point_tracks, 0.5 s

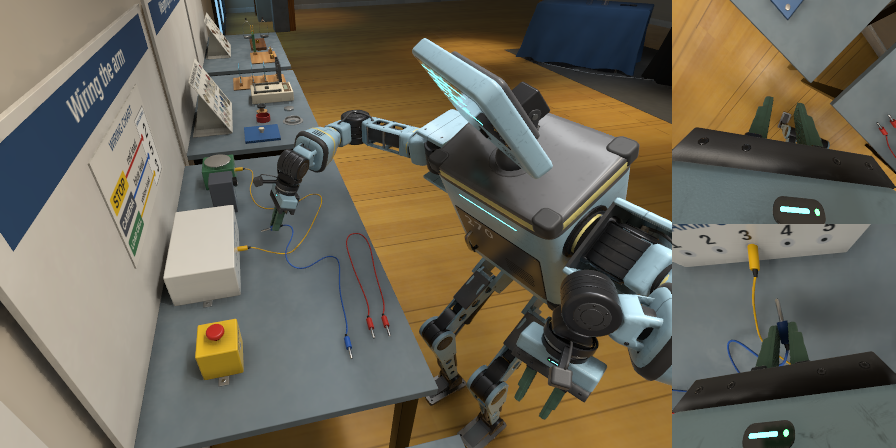R -188 3 1215, -32 83 46, -37 -56 74, 14. L 323 289 640, -13 87 48, -67 -43 60, 31. Base. Camera 818, -2 -80 -61
0: (284.4, 190.3, 1.159)
1: (275.7, 226.9, 1.202)
2: (272.9, 220.8, 1.227)
10: (562.5, 347.2, 0.583)
11: (518.0, 389.6, 0.655)
12: (548.2, 411.3, 0.625)
base: (0.000, 0.000, 0.000)

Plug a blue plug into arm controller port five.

0: (269.4, 193.6, 1.198)
1: (260.1, 226.3, 1.252)
2: (259.8, 222.6, 1.268)
10: (562.3, 347.5, 0.583)
11: (517.9, 389.8, 0.656)
12: (548.1, 411.5, 0.625)
